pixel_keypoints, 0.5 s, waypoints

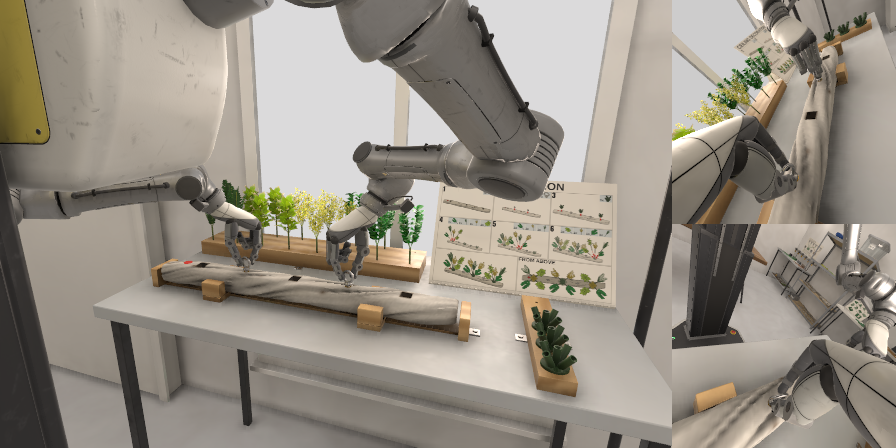R 25 109 871, 0 96 27, -96 8 -27, 2, tips 16 37 134, 17 63 135, 7 47 80, -11 43 71. L -218 86 954, 0 96 27, -92 10 -38, 1, tips 16 -38 135, 17 -63 136, 7 -47 80, -11 -44 72. Base. Camera 397, 0 -96 -27

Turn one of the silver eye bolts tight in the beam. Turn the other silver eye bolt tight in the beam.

R510494500513573491508571509t500500500i501500500m500500499r500500499 L406479501405549511414552490t500501500i500499500m500500500r500501500 B500500500
